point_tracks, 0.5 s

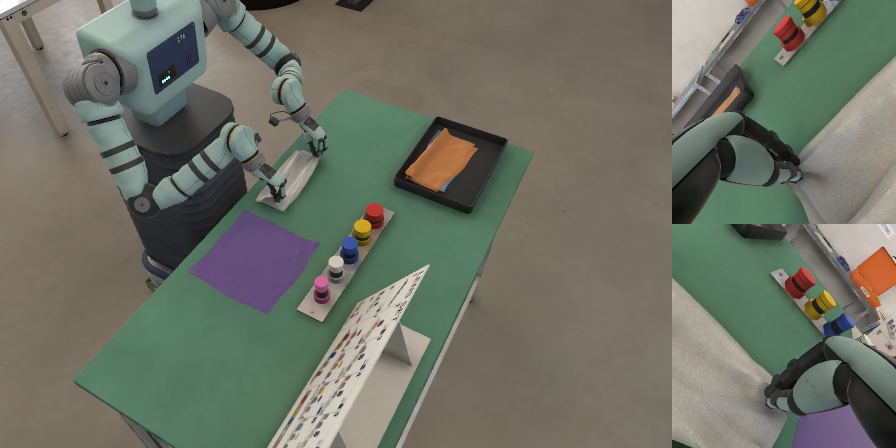R -164 -77 1472, 0 65 76, 88 37 -32, 0, tips 12 34 105, 19 38 104, 3 42 107. L -61 -215 1591, 0 65 76, -88 -37 31, 0, tips 13 -36 105, 18 -47 106, 3 -42 105. Base. Camera 1103, 0 -65 -76
0: (272.2, 163.6, 1.381)
1: (273.2, 194.1, 1.476)
2: (279.2, 196.6, 1.469)
3: (0.012, 0.034, 0.105)
4: (0.019, 0.038, 0.104)
5: (0.003, 0.042, 0.107)
10: (313.5, 119.7, 1.500)
11: (311.8, 150.5, 1.594)
12: (317.5, 152.7, 1.588)
13: (0.013, -0.036, 0.105)
14: (0.018, -0.047, 0.106)
15: (0.003, -0.042, 0.105)
base: (0.000, 0.000, 0.000)

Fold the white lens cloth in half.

0: (271.4, 158.5, 1.368)
1: (272.9, 189.7, 1.462)
2: (278.9, 192.2, 1.455)
3: (0.014, 0.047, 0.101)
4: (0.017, 0.032, 0.101)
5: (0.004, 0.036, 0.103)
10: (312.8, 114.3, 1.486)
11: (311.8, 145.8, 1.580)
12: (317.5, 147.9, 1.573)
13: (0.013, -0.049, 0.101)
14: (0.017, -0.040, 0.102)
15: (0.003, -0.039, 0.104)
